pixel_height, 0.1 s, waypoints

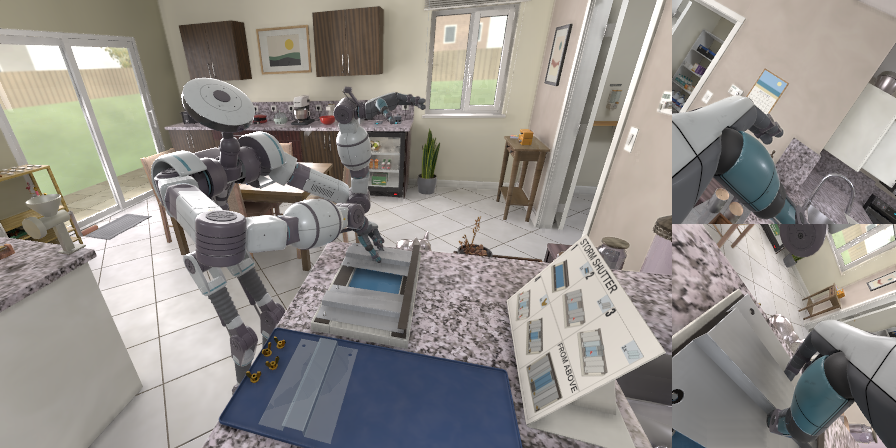R 136 661 1084, 45 88 -13, 31 -1 95, 27, tips 22 25 153, 22 90 155, 9 56 78. L 246 168 1245, 56 24 -80, -82 33 -47, 119, tips 21 14 152, 30 -130 154, 6 -130 154. Base. Camera 731, -2 44 90, 100 5 0

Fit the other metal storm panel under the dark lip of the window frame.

R378253068500500499484t502535490i505465489m500500500 L406110564500500500500 B500501500
